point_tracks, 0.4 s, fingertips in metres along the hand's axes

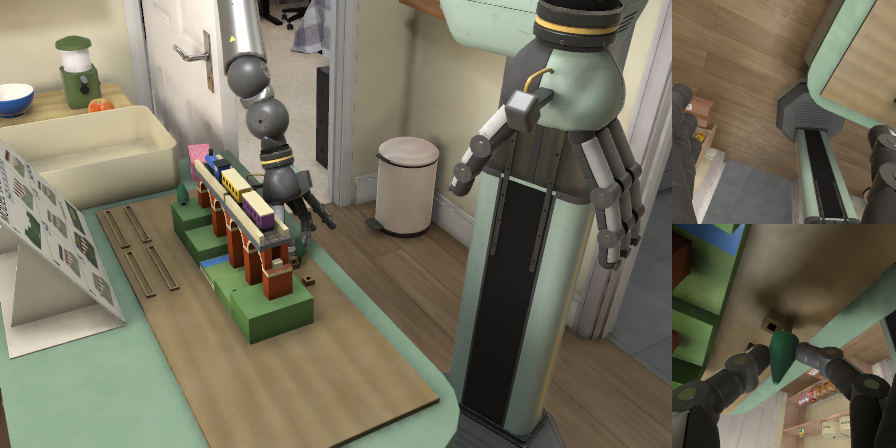R -71 35 1215, 22 95 22, 47 -30 83, 16, tips 0 -18 144, 23 94 137, 0 15 146, -23 94 136. L 175 -14 570, -2 85 53, -76 -35 54, 126, tips 0 76 145, 23 -74 147, 0 -74 147, -23 -74 147. Base. Camera 729, 2 -85 -53
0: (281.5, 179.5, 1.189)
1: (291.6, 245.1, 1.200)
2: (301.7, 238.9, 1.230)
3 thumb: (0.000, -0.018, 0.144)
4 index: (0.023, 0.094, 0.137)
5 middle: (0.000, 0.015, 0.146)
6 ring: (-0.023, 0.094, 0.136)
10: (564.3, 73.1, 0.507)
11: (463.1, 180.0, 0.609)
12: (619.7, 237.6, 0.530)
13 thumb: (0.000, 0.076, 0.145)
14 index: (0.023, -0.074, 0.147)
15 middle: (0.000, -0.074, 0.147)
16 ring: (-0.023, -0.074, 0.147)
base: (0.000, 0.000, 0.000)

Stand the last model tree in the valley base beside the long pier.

0: (281.3, 177.7, 1.187)
1: (293.5, 242.1, 1.204)
2: (299.5, 238.4, 1.222)
3 thumb: (0.000, -0.001, 0.137)
4 index: (0.023, 0.085, 0.142)
5 middle: (0.000, -0.011, 0.133)
6 ring: (-0.023, 0.086, 0.142)
10: (564.4, 73.0, 0.507)
11: (463.1, 179.8, 0.609)
12: (619.6, 237.5, 0.531)
